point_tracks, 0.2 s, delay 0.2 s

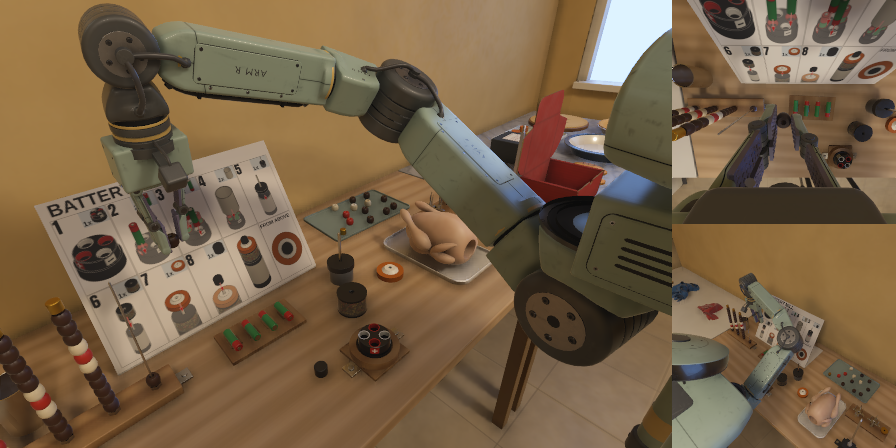R -235 12 533, -6 78 62, 75 -37 55, 18. Base. Camera 510, -5 -86 -50
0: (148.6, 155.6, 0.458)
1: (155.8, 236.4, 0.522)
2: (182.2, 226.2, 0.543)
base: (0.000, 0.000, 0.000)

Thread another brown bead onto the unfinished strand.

0: (70.1, 158.7, 0.388)
1: (89.9, 250.3, 0.453)
2: (120.1, 239.2, 0.472)
